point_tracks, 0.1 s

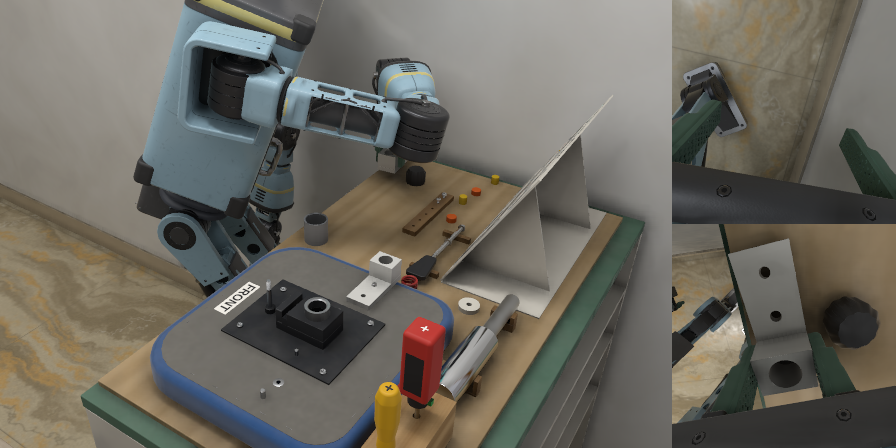R 128 -153 1632, 1 84 55, 88 26 -40, 45. L -211 175 2154, -3 79 61, 56 -49 67, 110. Base. Camera 1648, 0 -84 -54
0: (391.5, 110.6, 1.567)
1: (377.1, 154.8, 1.645)
2: (402.1, 160.9, 1.619)
10: (265.8, 249.8, 2.080)
11: (279.7, 268.1, 2.197)
12: (253.5, 291.1, 2.111)
base: (0.000, 0.000, 0.000)

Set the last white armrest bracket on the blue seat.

0: (394.3, 105.6, 1.520)
1: (381.3, 151.9, 1.597)
2: (403.1, 157.1, 1.575)
10: (265.8, 249.8, 2.080)
11: (279.6, 268.1, 2.197)
12: (253.4, 291.1, 2.111)
